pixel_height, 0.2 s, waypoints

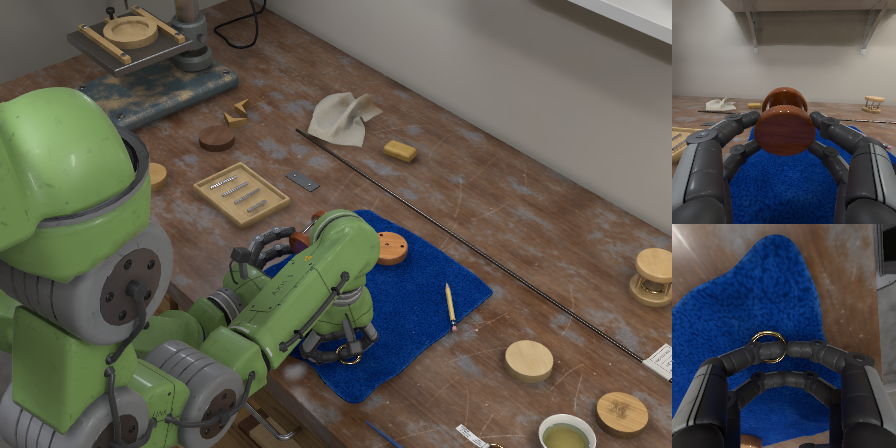R -2 1036 943, -5 98 17, -96 0 -28, 0, tips 18 -6 130, 18 10 129, -18 6 131, -18 -6 131. L -50 952 1070, 69 -3 73, 73 0 -69, 53, tips 20 35 146, 18 -34 146, -18 -34 146, -18 36 146. Camera 1040, 0 64 77, 100 0 0

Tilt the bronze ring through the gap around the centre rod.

R335345011500500500500t500503499i500496498m500493496r500507496 L304251088500500500485t499466488i499546480m499546480r499452480
